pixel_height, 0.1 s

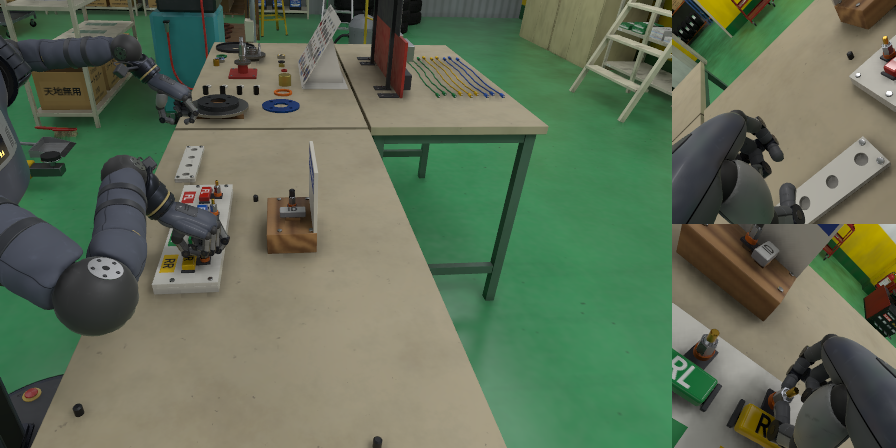R -235 583 807, 6 100 0, 99 -6 14, 3, tips 18 33 106, 18 59 108, 6 45 62, -10 43 56, -22 42 51. L -400 498 1286, 6 100 0, -100 5 2, 14, tips 17 -27 106, 18 -67 108, 7 -44 74, -10 -40 66, -21 -39 60. Base. Camera 621, 2 52 85, 100 -3 0

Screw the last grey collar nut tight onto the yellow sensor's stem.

R205256038500493500501t500498500i500502500m500500500r500500500l501499500 L179124123500500500499t500500500i499500500m500500500l500500500 B500500500
